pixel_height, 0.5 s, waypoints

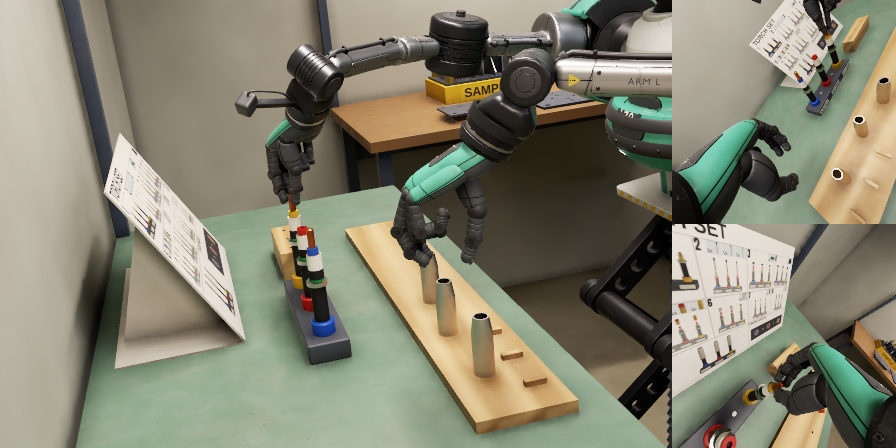R -113 351 1192, 0 100 0, -49 0 87, 6, tips 15 37 124, 24 59 125, 6 58 125, -10 41 62, -21 40 56. L 83 340 852, 0 100 -1, 95 -1 -31, 34, tips 15 -22 124, 24 -71 125, 6 -71 125, -10 -40 66, -21 -39 59. Base. Camera 519, -4 32 95, 99 12 0

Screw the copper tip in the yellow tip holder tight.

R291194168499410499506t500496500i499501500m500502501r500500503l500500503 L444252180500500500501t500500500i500500500m500500500r500499500l500500499 B500500500
